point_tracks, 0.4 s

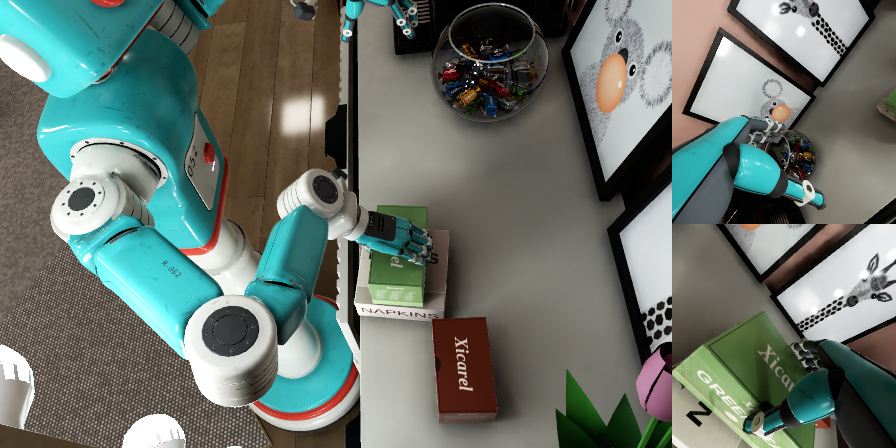R 84 32 739, 26 49 83, 96 -3 -29, 63, tips 10 -8 80, 14 72 80, 3 68 82, -8 69 80, -19 67 69. L 50 -228 657, 16 48 86, -99 4 16, 63, tips 10 8 81, 14 -69 82, 3 -70 83, -8 -70 80, -19 -69 68. Camera 775, -16 -48 -86
0: (380.4, 200.0, 0.640)
1: (367.5, 247.2, 0.751)
2: (429.0, 246.1, 0.728)
3: (0.010, -0.008, 0.080)
4: (0.014, 0.072, 0.080)
5: (0.003, 0.068, 0.082)
6: (-0.008, 0.069, 0.080)
7: (-0.019, 0.067, 0.069)
10: (365.5, -60.7, 0.554)
11: (342.5, 35.7, 0.664)
12: (412.2, 28.9, 0.650)
13: (0.010, 0.008, 0.081)
14: (0.014, -0.069, 0.082)
15: (0.003, -0.070, 0.083)
16: (-0.008, -0.070, 0.080)
17: (-0.019, -0.069, 0.068)

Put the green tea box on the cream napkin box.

0: (380.8, 200.2, 0.639)
1: (367.9, 247.2, 0.751)
2: (429.4, 246.2, 0.727)
3: (0.010, -0.011, 0.079)
4: (0.014, 0.073, 0.079)
5: (0.003, 0.069, 0.083)
6: (-0.008, 0.070, 0.080)
7: (-0.018, 0.067, 0.068)
10: (366.1, -60.5, 0.554)
11: (343.1, 35.9, 0.664)
12: (412.8, 29.0, 0.650)
